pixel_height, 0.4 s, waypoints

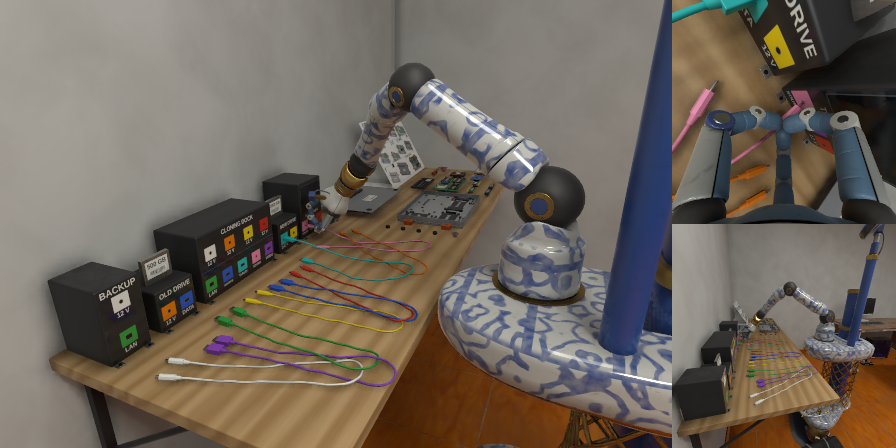R -78 454 1240, -56 79 25, 0 -30 95, 4, tips 0 -11 133, 7 4 130, -10 5 133. Base. Camera 494, -1 34 94, 100 4 0

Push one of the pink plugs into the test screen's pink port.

R313225041502500504496t500508495i494497496m511494492 B500500500
